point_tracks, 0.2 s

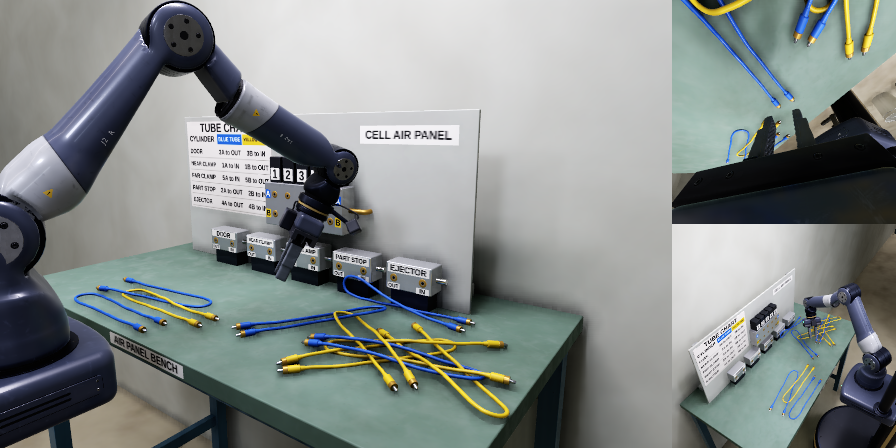R -102 89 927, -45 89 10, 16 19 -97, 27. Base. Camera 390, -1 -98 -20
0: (309.4, 213.7, 0.916)
1: (280.6, 266.8, 0.950)
2: (282.0, 273.7, 0.905)
base: (0.000, 0.000, 0.000)

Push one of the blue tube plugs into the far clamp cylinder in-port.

0: (303.4, 215.9, 0.919)
1: (275.0, 268.8, 0.953)
2: (276.1, 275.8, 0.908)
